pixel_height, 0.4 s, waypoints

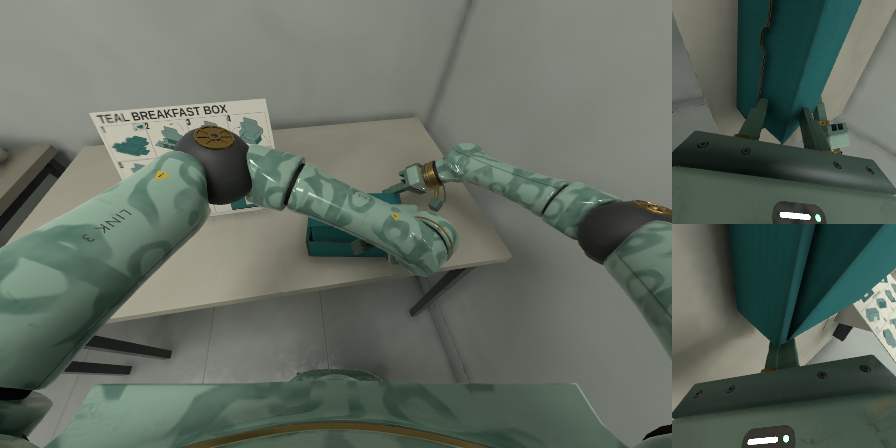R 152 490 462, -71 68 18, -69 -62 -38, 0. L 126 435 297, 2 77 64, 1 -64 77, 45. Base. Head 0 54. Camera 551, 0 81 58, 100 0 0

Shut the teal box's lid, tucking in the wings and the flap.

R386193059500500500500 L388232105479500500506 B500500500
